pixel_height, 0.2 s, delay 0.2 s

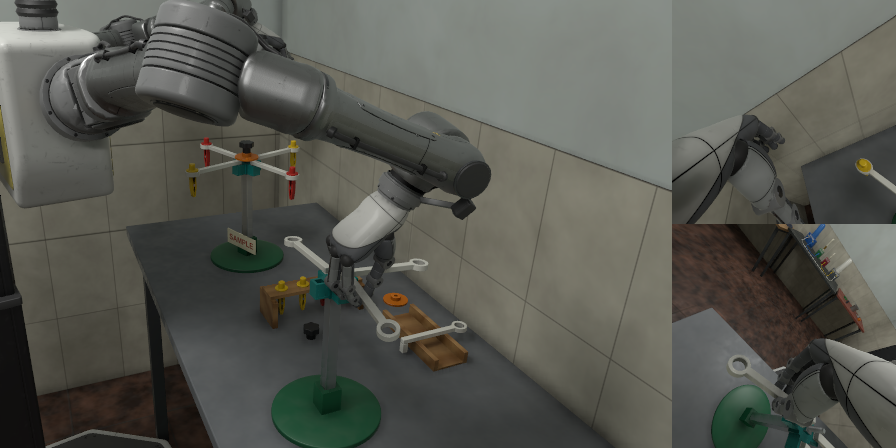R 57 425 764, 3 96 26, -87 16 -47, 7, tips 17 38 134, 25 61 135, 7 61 135, -11 47 60. L -162 274 1639, 0 100 0, -80 0 -60, 104, tips 9 10 133, 25 -112 135, 7 -113 135, -11 -113 131. Base. Camera 705, 2 39 92, 100 -5 0

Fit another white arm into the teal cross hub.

R358295275499500501493t497521492i498488495m499491496r500499500 L269076432500500500500 B500500500
